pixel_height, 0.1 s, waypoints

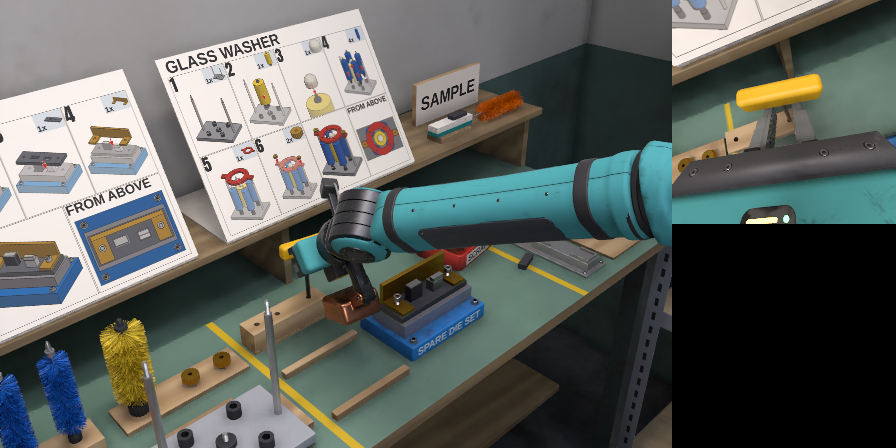R -67 640 983, -39 67 63, 85 0 53, 22. Camera 749, -2 50 87, 100 4 0

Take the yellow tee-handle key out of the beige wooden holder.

R311265111500500500500
